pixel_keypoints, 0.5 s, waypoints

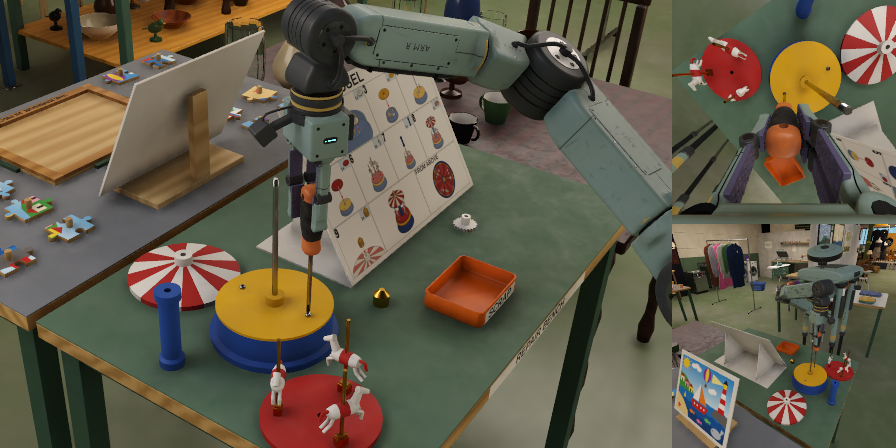R -31 -18 1185, -5 85 52, -45 -49 75, 31. Base. Camera 835, 4 -85 -52

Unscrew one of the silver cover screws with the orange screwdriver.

R476353500464487504484468496 B500500500
